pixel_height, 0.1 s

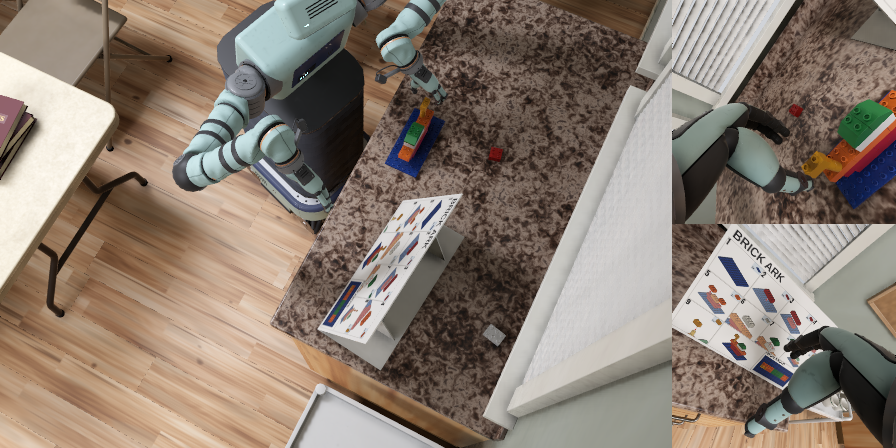R -124 1578 617, 0 100 0, 69 0 -73, 81, tips 13 -10 103, 18 89 104, 3 90 105. L 157 1704 932, 5 100 6, -87 2 49, 52, tips 13 -7 105, 18 -71 106, 4 -71 106. Base. Camera 1870, -4 95 32, 100 5 0

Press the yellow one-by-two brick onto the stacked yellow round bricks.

R313192292500500500500 L426092183500500500526t500514499i499488500m500486499 B500500500
